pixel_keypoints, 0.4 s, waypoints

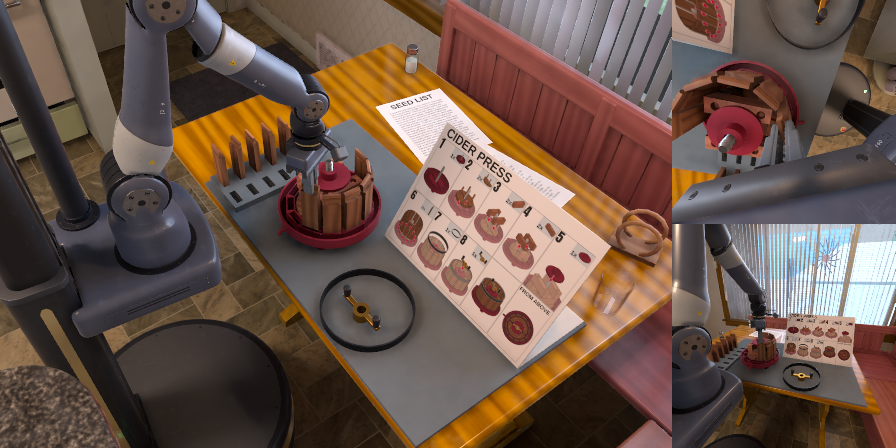R -54 -81 1336, 0 68 73, -44 66 -61, 7. Base. Camera 1862, 0 -68 -73

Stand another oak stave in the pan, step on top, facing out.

R472382507476443505472451508 B500500500
